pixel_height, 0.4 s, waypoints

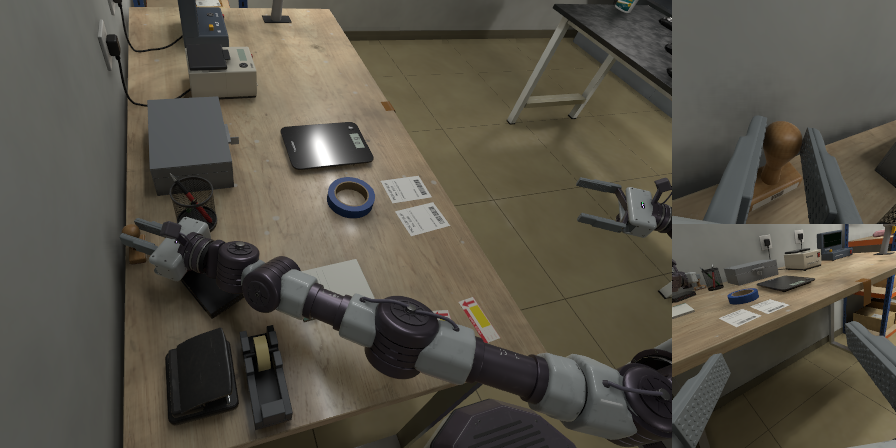R 670 610 662, -95 10 31, 30 -10 95, 104. L -302 634 482, -93 10 34, 34 0 94, 30. Camera 701, 10 76 65, 99 -13 0

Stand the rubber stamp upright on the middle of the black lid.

R583199091500500500500 L159232108500494500470
